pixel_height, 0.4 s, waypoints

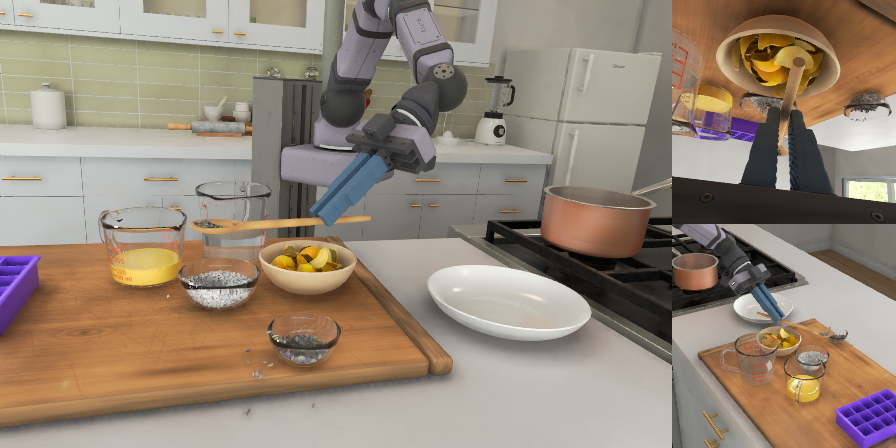R -4 175 663, -62 63 -47, 60 -1 -80, 10. Camera 303, 2 27 96, 100 -6 0

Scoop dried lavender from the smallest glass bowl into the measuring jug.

R301207130501519500490
